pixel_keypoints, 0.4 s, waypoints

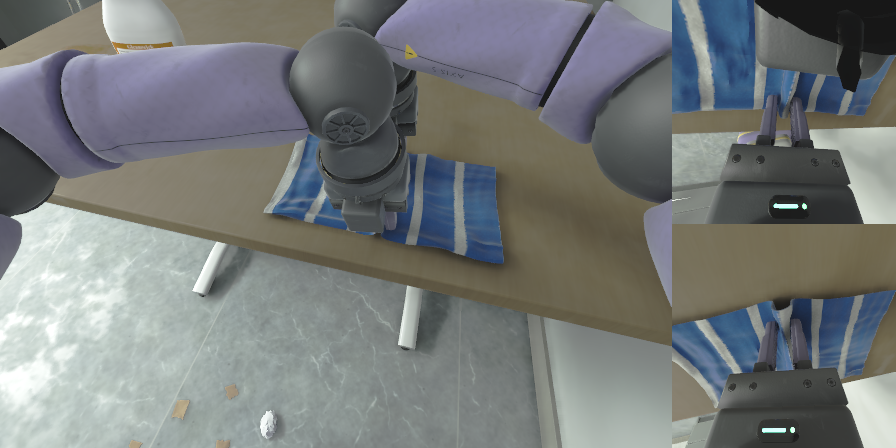R 72 -91 416, 23 46 85, 96 5 -29, 16. L 47 -7 347, 24 42 87, 96 6 -29, 15. Camera 1041, 0 -62 -79

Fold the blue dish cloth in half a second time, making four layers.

R544277499546395494561395505 L522388503553491506530489498
